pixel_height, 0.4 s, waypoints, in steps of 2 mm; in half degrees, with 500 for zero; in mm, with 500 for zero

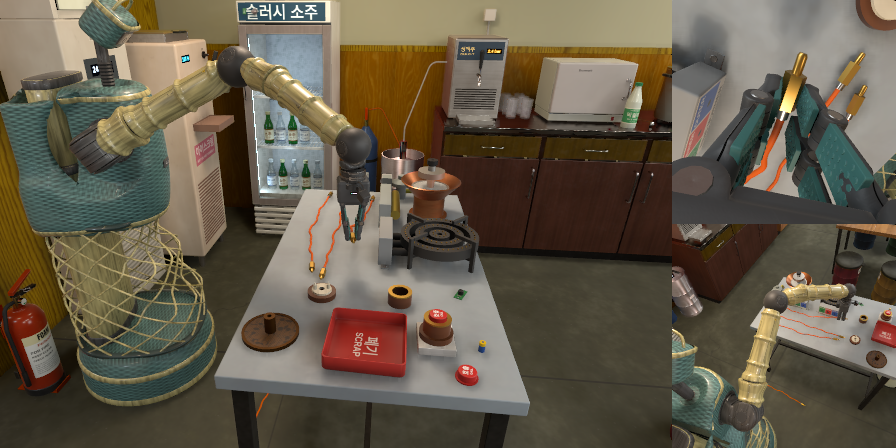R 44 529 1082, 0 100 0, -100 0 -5, 15. Camera 1448, 0 43 90, 100 0 0

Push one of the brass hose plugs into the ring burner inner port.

R352209482500448501485
